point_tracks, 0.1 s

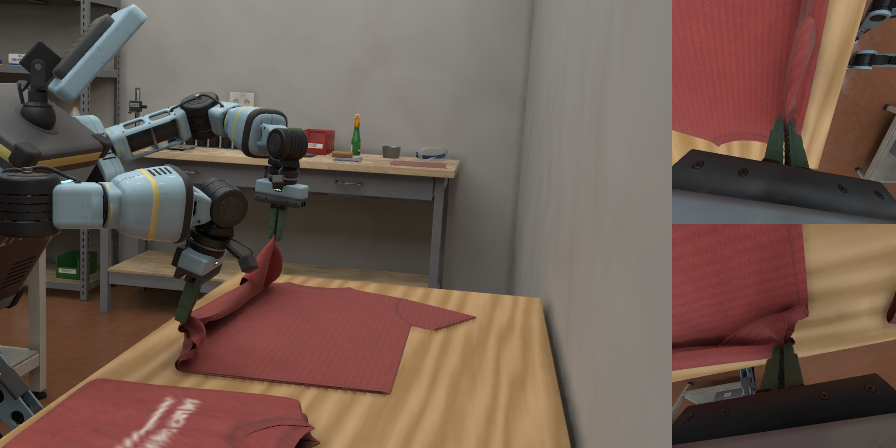R -262 155 1482, -34 92 20, -17 15 -97, 4. L -135 25 1957, -13 98 18, -94 -18 28, 4. Base. Camera 492, 5 -99 -16
0: (204.5, 249.3, 1.458)
1: (185.1, 311.3, 1.493)
2: (180.3, 314.7, 1.470)
10: (281.6, 181.9, 1.936)
11: (270.4, 233.1, 1.960)
12: (280.3, 235.0, 1.954)
base: (0.000, 0.000, 0.000)

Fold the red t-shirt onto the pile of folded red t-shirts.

0: (204.0, 249.2, 1.458)
1: (184.7, 311.1, 1.495)
2: (179.7, 314.7, 1.470)
10: (280.9, 181.8, 1.937)
11: (269.5, 232.9, 1.962)
12: (279.8, 234.9, 1.955)
base: (0.001, 0.000, 0.000)
